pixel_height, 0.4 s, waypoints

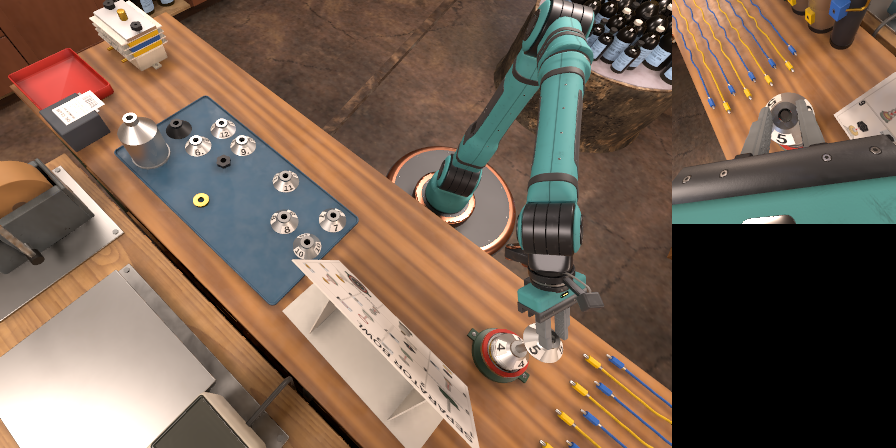R 458 650 121, 31 71 -63, -90 0 -43, 31. Base. Camera 874, 7 88 46, 100 -8 0

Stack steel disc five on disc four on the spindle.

R539341178508500504490 B500500500
